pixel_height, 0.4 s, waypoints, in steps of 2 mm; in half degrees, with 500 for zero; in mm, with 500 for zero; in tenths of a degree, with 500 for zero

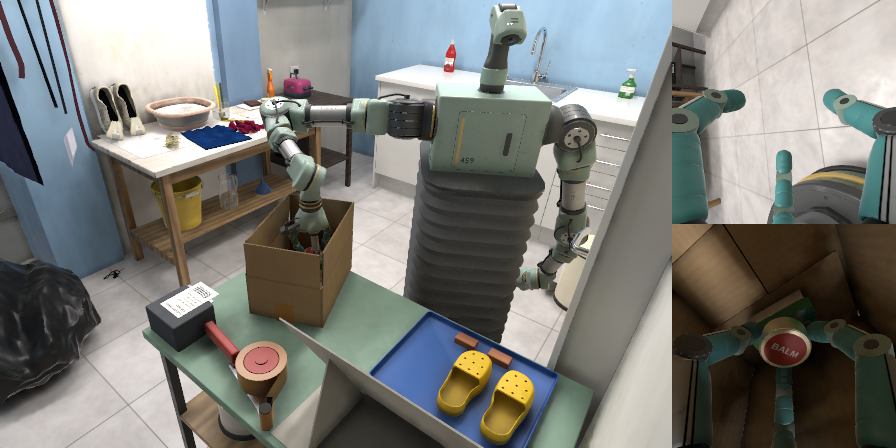R -56 684 1025, 2 100 8, -23 -8 97, 49, tips 0 -32 146, 28 16 146, -29 17 146. L 752 1090 1449, 0 61 79, 85 42 -32, 80, tips 0 48 147, 41 -24 146, -42 -24 146. Base. Camera 1544, 1 50 87, 100 -1 0

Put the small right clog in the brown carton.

R312250430500500500512t500493500i505503500m495503500 L512278227500500500501t500499500i501500501m500500500 B500500500
